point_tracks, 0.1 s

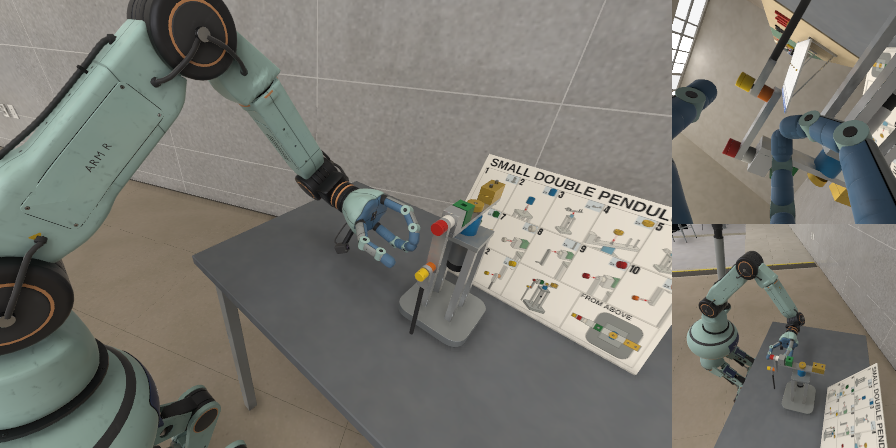R 133 34 543, 69 53 -50, 71 -36 60, 37, tips 0 -67 146, 6 1 140, -6 1 141. Base. Camera 529, 4 -83 -56
0: (361.0, 207.8, 0.602)
1: (401.4, 249.3, 0.526)
2: (419.9, 236.3, 0.560)
3: (0.000, -0.067, 0.146)
4: (0.006, 0.001, 0.140)
5: (-0.006, 0.001, 0.141)
base: (0.000, 0.000, 0.000)

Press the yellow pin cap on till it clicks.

0: (363.7, 209.5, 0.599)
1: (406.8, 250.0, 0.527)
2: (420.8, 240.0, 0.552)
3: (0.000, -0.069, 0.146)
4: (0.002, 0.001, 0.141)
5: (-0.003, 0.001, 0.142)
